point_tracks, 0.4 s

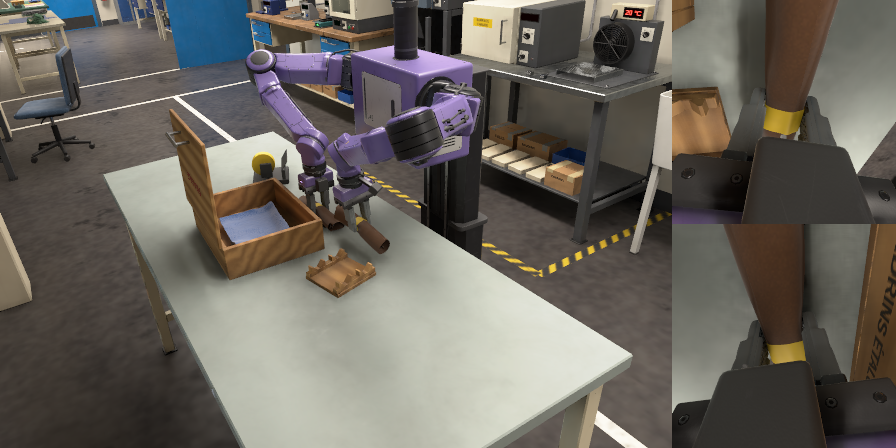R -51 -43 1620, 8 87 49, -86 30 -41, 34. L 62 -3 1426, 18 83 53, 84 -41 35, 34. Base. Camera 1644, -8 -87 -48
0: (314.3, 172.2, 1.561)
1: (325.8, 206.1, 1.631)
2: (310.1, 211.3, 1.609)
10: (351.1, 182.7, 1.362)
11: (366.8, 217.8, 1.435)
12: (350.1, 226.1, 1.416)
base: (0.000, 0.000, 0.000)

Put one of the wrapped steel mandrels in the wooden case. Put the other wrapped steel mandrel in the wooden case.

0: (314.3, 172.1, 1.561)
1: (321.0, 207.6, 1.624)
2: (315.0, 209.6, 1.615)
10: (348.6, 173.7, 1.348)
11: (359.0, 212.4, 1.415)
12: (352.5, 215.5, 1.408)
